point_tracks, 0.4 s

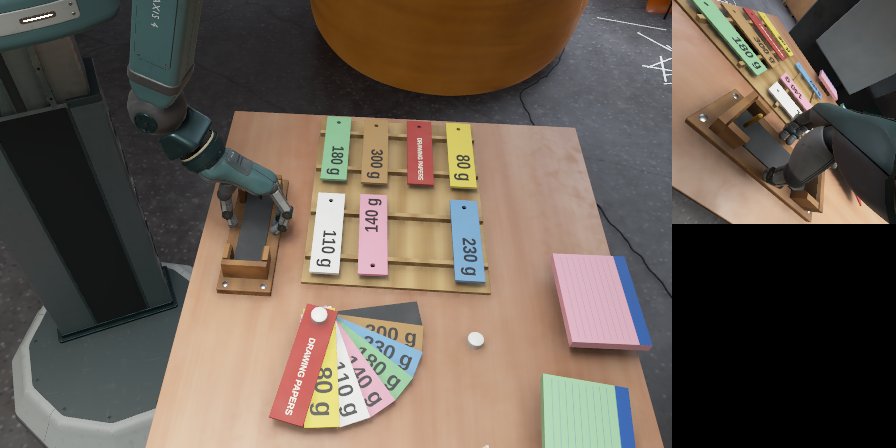R -127 -4 964, -3 74 67, 100 7 -3, 51, tips 15 14 124, 21 80 125, 5 80 125. Base. Camera 1583, 1 -65 -76
0: (248.4, 157.4, 0.884)
1: (230.6, 218.7, 0.965)
2: (276.1, 222.0, 0.963)
3: (0.015, 0.014, 0.124)
4: (0.021, 0.080, 0.125)
5: (0.005, 0.080, 0.125)
base: (0.000, 0.000, 0.000)

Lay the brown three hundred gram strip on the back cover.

0: (267.9, 117.2, 0.854)
1: (248.0, 183.4, 0.937)
2: (296.2, 185.3, 0.937)
3: (0.015, 0.012, 0.124)
4: (0.021, 0.081, 0.125)
5: (0.005, 0.081, 0.125)
